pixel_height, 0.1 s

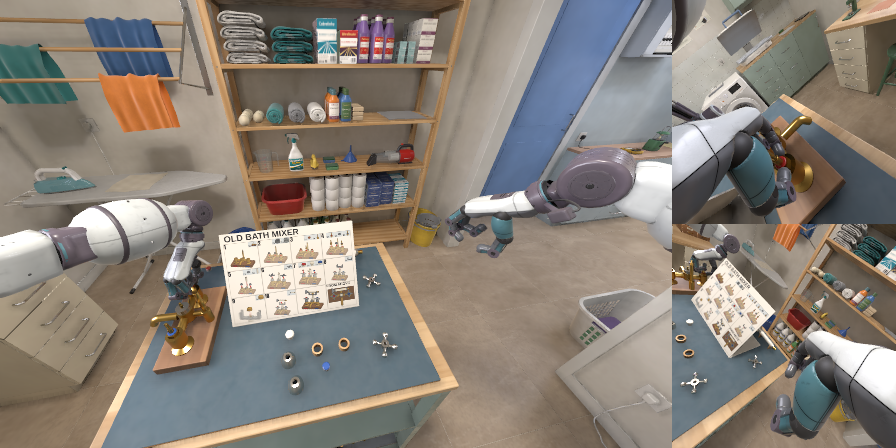R 334 375 422, -2 100 0, -60 -1 80, 18, tips 24 31 133, 26 85 135, 9 55 92. L -465 602 460, 2 100 0, 6 0 100, 9, tips 25 -36 133, 27 -76 135, 9 -55 80. Base. Camera 708, 0 59 81, 100 0 0

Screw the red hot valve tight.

R468245333500500500501t500500499i500500500m500500500 L193289106500498501491t500499499i500501499m500500500 B500500500
